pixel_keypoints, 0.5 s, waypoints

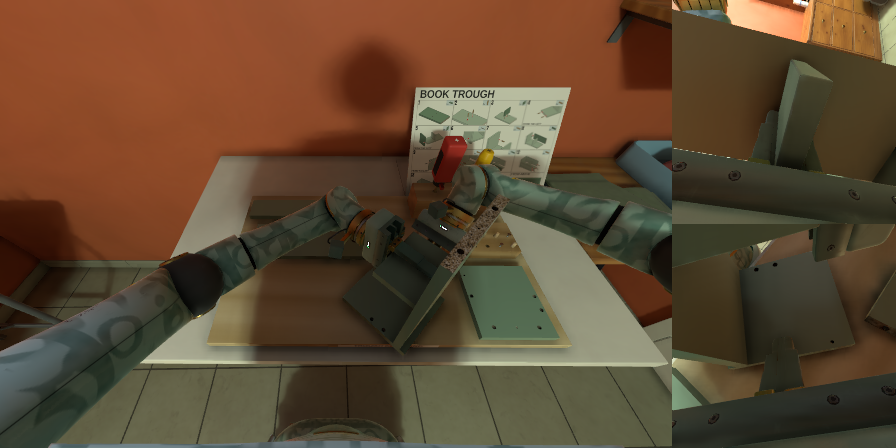R 175 98 553, -48 84 26, -71 -54 45, 0. L 150 82 420, 70 54 -46, 1 64 77, 15. Base. Head 0 50. Camera 555, 0 -64 -77

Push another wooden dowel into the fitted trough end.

R608504513582578510572566516 L534512499589575482591567509 B500500500
